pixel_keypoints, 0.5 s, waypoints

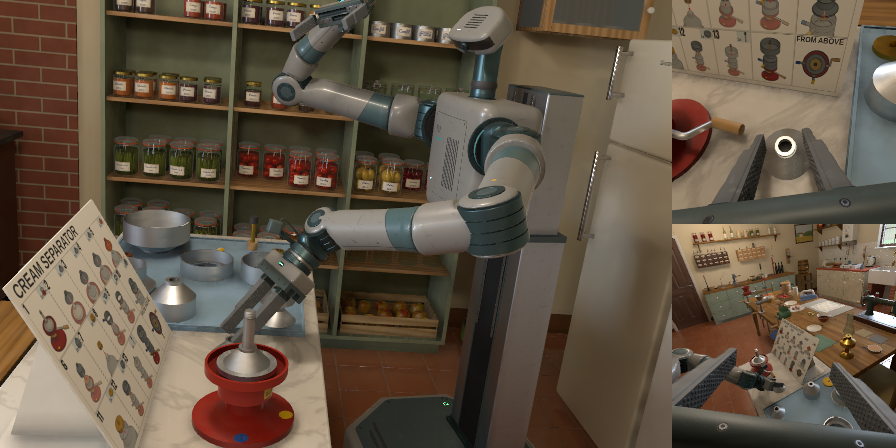R -37 -455 1548, -38 53 -76, -88 5 48, 128. L -189 201 1233, -67 73 -12, -47 -29 84, 50. Base. Camera 601, 9 -96 -28

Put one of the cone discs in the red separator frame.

R503187500511199500457217500 L441589500394656486399667513 B500500500
